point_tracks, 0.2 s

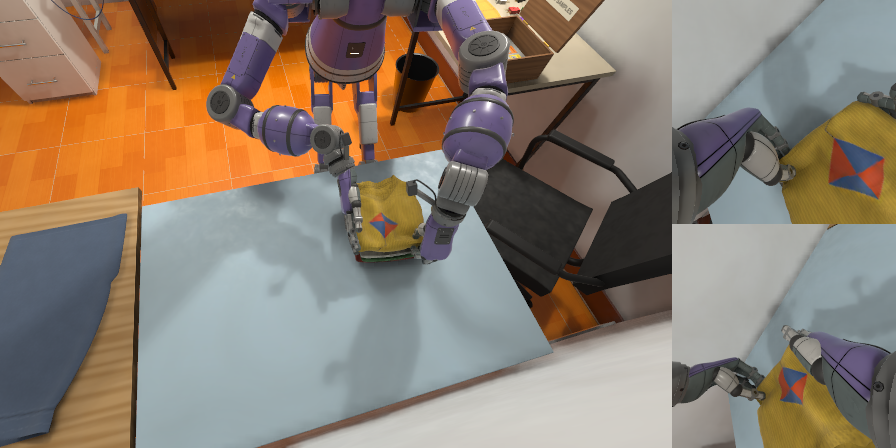R 111 -21 744, 89 44 10, -44 90 -3, 29, tips 55 104 74, 27 143 97, 4 153 102, -17 145 97. L 193 45 749, -10 7 99, 0 -100 7, 13, tips 15 -31 125, 21 -60 126, 4 -60 125, -13 -55 122. Base. Camera 758, 4 -48 -88
0: (336.8, 191.6, 0.732)
1: (386.5, 205.0, 0.745)
2: (377.4, 223.7, 0.744)
3: (0.055, 0.104, 0.074)
4: (0.027, 0.143, 0.097)
5: (0.004, 0.153, 0.102)
6: (-0.017, 0.145, 0.097)
10: (436.9, 241.4, 0.630)
11: (415.7, 235.0, 0.750)
12: (416.0, 249.1, 0.748)
13: (0.015, -0.031, 0.125)
14: (0.021, -0.060, 0.126)
15: (0.004, -0.060, 0.125)
16: (-0.013, -0.055, 0.122)
base: (0.000, 0.000, 0.000)

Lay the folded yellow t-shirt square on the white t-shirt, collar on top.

0: (336.8, 191.6, 0.732)
1: (386.4, 205.1, 0.745)
2: (377.5, 223.6, 0.744)
6: (-0.018, 0.145, 0.097)
10: (436.8, 241.6, 0.630)
11: (415.8, 238.0, 0.750)
12: (415.9, 246.4, 0.748)
13: (0.015, -0.037, 0.125)
14: (0.021, -0.053, 0.126)
15: (0.004, -0.055, 0.125)
16: (-0.013, -0.049, 0.122)
